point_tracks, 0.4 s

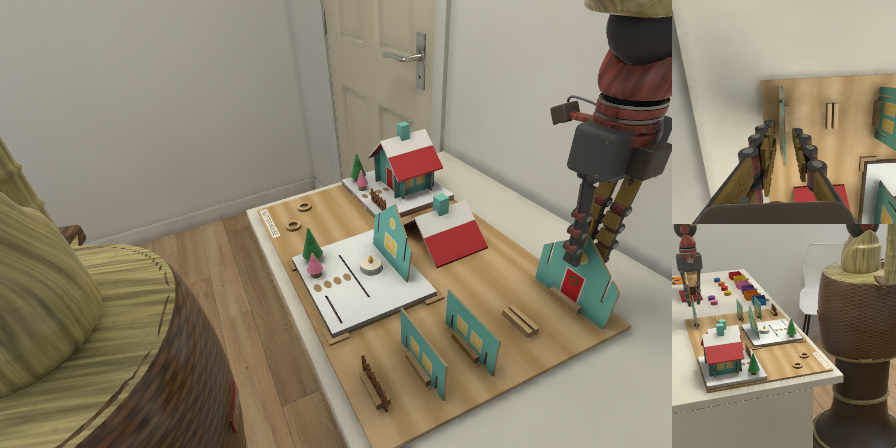R 337 32 529, 10 82 56, -92 29 -26, 22. Camera 475, -11 -82 -57
0: (609.3, 167.2, 0.461)
1: (594.8, 242.0, 0.534)
2: (571.5, 251.6, 0.523)

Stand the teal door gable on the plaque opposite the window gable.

0: (607.7, 171.6, 0.464)
1: (593.7, 245.3, 0.537)
2: (570.5, 255.0, 0.527)
